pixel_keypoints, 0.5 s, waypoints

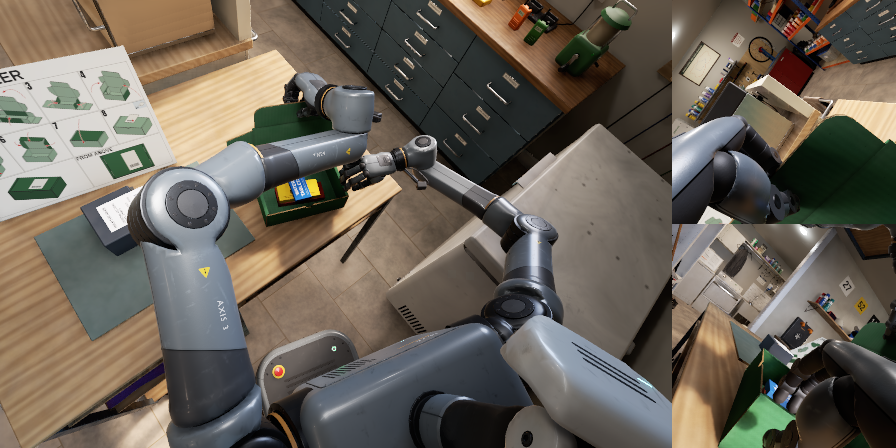R 44 -108 918, -69 43 58, -67 -6 -74, 26, tips 17 25 123, 25 68 124, 6 69 125, -14 68 121. L -84 -270 750, -51 21 83, 28 96 -7, 0, tips 17 -38 124, 24 -51 125, 6 -54 124, -13 -55 122. Base. Camera 1645, 20 -40 -89

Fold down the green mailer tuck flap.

R543412509517447505508445513t500500500i500501500m500499502r500501500 L495338512466347507464329491t506461479i498524488m500509496r501507497 B500500500
